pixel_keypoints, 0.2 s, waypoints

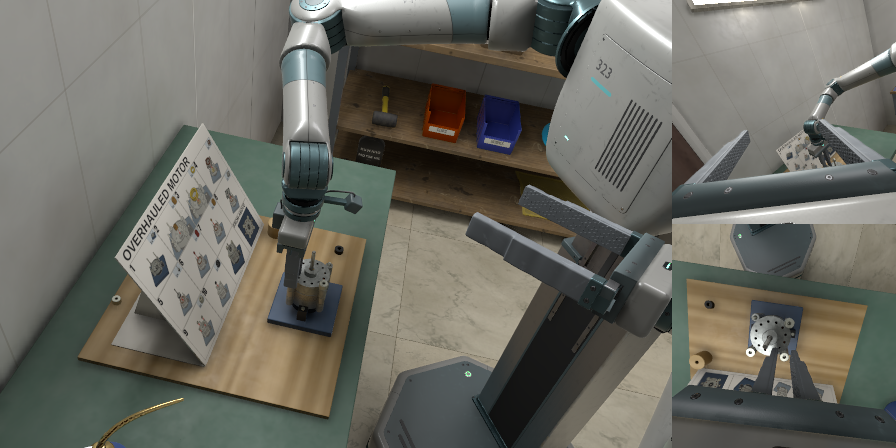R -80 95 1114, -14 72 68, -19 66 -73, 23. L 181 -12 624, -76 -47 45, 60 -24 76, 128. Base. Camera 1783, 13 -72 -68

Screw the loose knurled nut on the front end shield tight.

R461506500452563497460587502 L783568500696460500641508499 B500500500
